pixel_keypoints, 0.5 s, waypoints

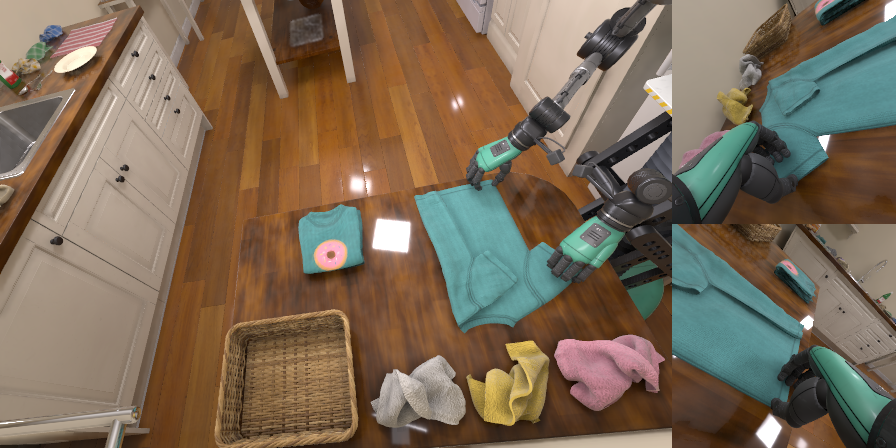R 413 -110 897, 20 53 83, -98 17 13, 26, tips 15 27 124, 21 68 125, 4 68 125, -12 68 122, -28 70 110. L 512 85 742, 21 53 82, 81 -56 16, 26, tips 15 -26 124, 21 -67 125, 4 -67 125, -12 -68 122, -28 -70 109. Base. Camera 1556, -20 -54 -82

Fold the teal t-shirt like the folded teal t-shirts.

R658396505656439506642443504t501510498i500495499m500499500r500495500l501495500 L744517509731546508714566507t499500500i500500500m500499500r500499500l500500500
